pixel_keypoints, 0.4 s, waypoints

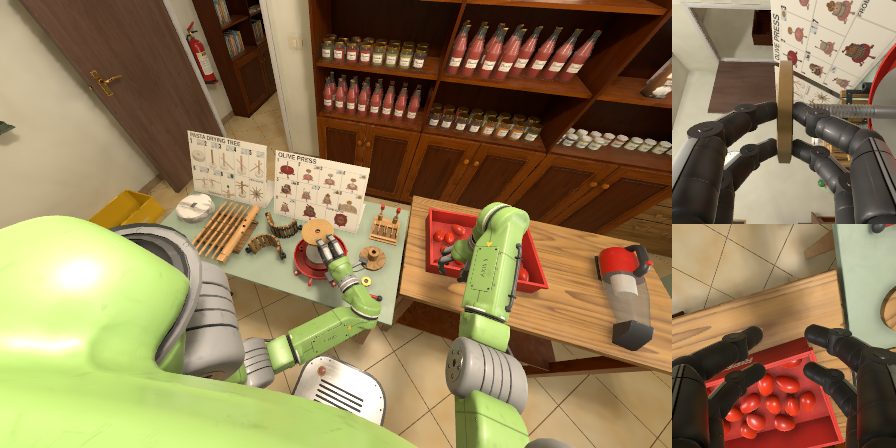R 368 146 700, 0 59 81, -85 -43 32, 34, tips 18 -25 147, 18 25 147, -18 25 147, -18 -25 147. L -40 60 743, -47 -71 53, 0 60 80, 7, tips 19 12 146, 18 -11 146, -18 -11 146, -18 13 145. Base. Head 22 54. Camera 861, 0 -59 -80

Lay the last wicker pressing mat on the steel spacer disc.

R635540500627575498606561502t500500500i500500500m500500500r500500500 L504576556488536547488533559t500486494i500522489m500522489r500479489
